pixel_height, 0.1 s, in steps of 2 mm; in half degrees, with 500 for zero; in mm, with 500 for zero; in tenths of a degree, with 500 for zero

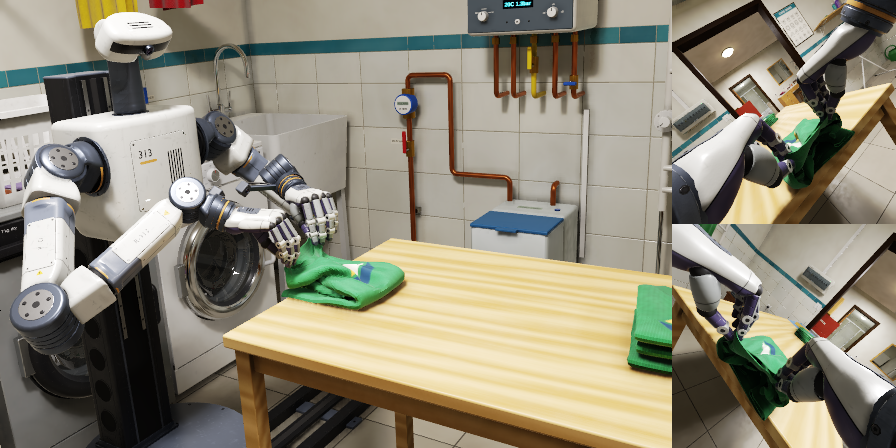R -119 443 1288, 45 89 -5, 89 -46 -8, 0, tips 13 42 124, 22 48 125, 4 51 126, -13 47 122, -27 49 109. L -69 440 1386, 27 83 -49, -40 56 72, 0, tips 16 -35 123, 21 -47 125, 6 -47 126, -13 -47 121, -27 -49 109. Base. Camera 1314, -2 28 96, 100 7 0

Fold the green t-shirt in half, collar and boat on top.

R286257435498502488500t507537479i497480490m502490495r500500500l500500500 L314240436494499496500t504468484i498518491m499510493r500500500l500499500 B500500500
